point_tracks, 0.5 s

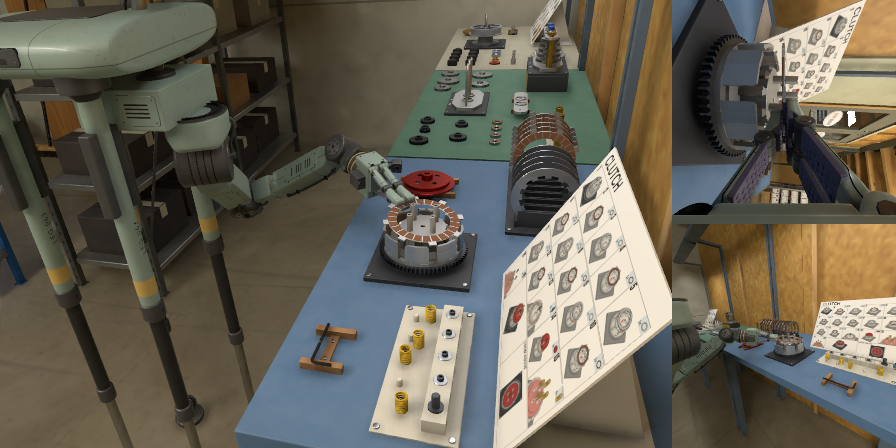R 135 -47 1099, 47 51 -72, -2 -81 -59, 2. Base. Camera 605, -8 -87 -49
0: (370.2, 174.0, 1.185)
1: (400.5, 204.6, 1.105)
2: (401.1, 195.5, 1.092)
base: (0.000, 0.000, 0.000)

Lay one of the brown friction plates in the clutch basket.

0: (370.4, 178.0, 1.189)
1: (400.6, 208.4, 1.109)
2: (401.1, 200.4, 1.098)
